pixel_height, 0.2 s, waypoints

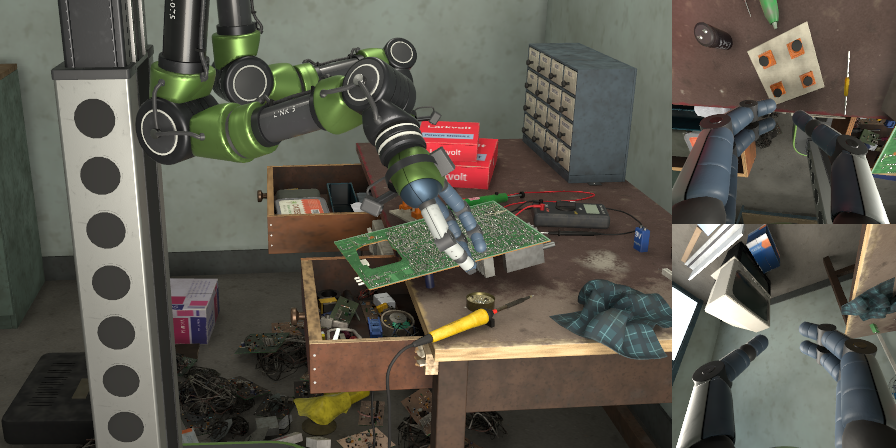R 162 412 1023, 55 82 -13, 22 0 98, 34, tips 0 -26 145, 12 25 146, -12 25 146. L 137 537 1797, 6 100 7, 3 7 -100, 18, tips 0 18 145, 12 -17 146, -12 -17 146. Base. Camera 637, 0 34 94, 100 1 0

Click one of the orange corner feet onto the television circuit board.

R467252225t500500500i500500500m500500500 L398175092492485506499t500499500i500500500m500500500 B500500500
